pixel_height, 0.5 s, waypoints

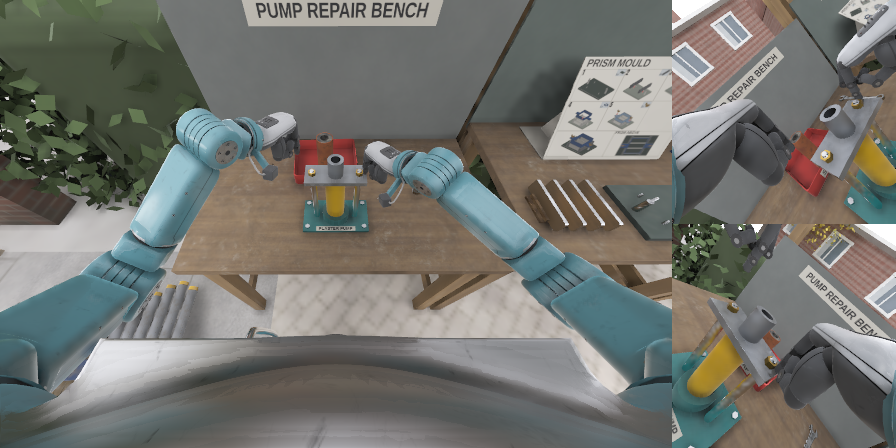R 84 431 430, -17 93 34, -43 -38 82, 0, tips 21 44 80, 16 55 126, 6 44 75. L -98 363 434, 18 93 33, -43 38 -82, 0, tips 21 -44 80, 17 -48 125, 6 -44 74. Base. Head 0 58. Camera 650, 0 85 53, 100 0 0

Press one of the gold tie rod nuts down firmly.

R355171221499499501500t500500500i499506501m500499501 L294150286499500501500t500500500i500500500m500500501 B500499499 E497499
